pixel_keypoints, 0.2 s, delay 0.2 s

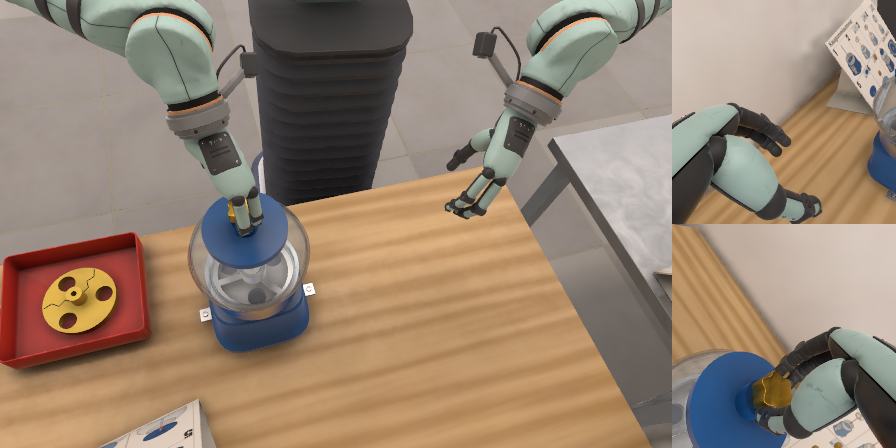R -116 -19 577, -8 49 87, 47 79 -40, 29, tips 12 19 104, 18 60 105, 3 59 105. L 152 -50 600, -49 40 77, 9 -86 50, 52, tips 13 -7 105, 18 -72 105, 4 -71 105. Camera 825, 8 -50 -86

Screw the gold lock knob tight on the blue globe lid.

R395383500412460497399492502t502515496i499489497m501494498 L693363500616405502618478498t500501500i500500500m500500500
